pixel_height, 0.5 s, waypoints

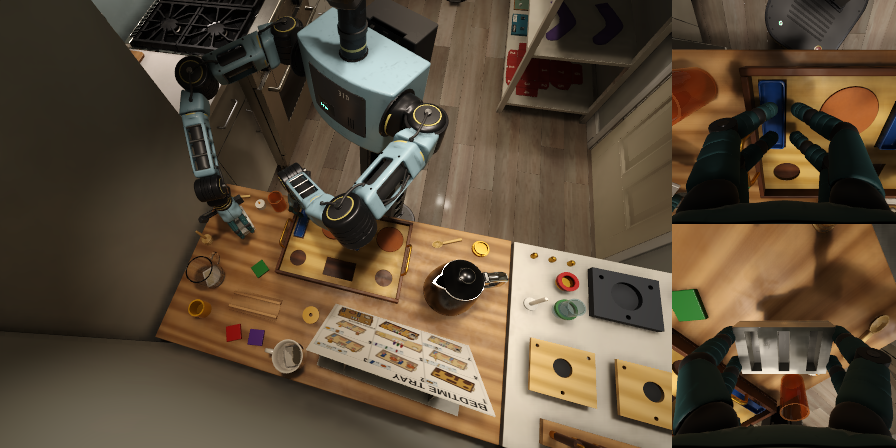R -418 945 429, -1 100 -1, -56 0 83, 94, tips 19 -55 131, 19 55 132, -19 55 131, -19 -55 131. L -189 964 465, 0 100 0, 96 0 -27, 13, tips 19 15 131, 19 -14 131, -19 -14 131, -19 14 131. Base. Camera 1035, -8 92 39, 100 9 0

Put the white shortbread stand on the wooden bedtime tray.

R239218106500500500485t500517502i500472501m500471501r500529501 L306210071500500500501t500499500i500499500m500500500r500500500 B500500500
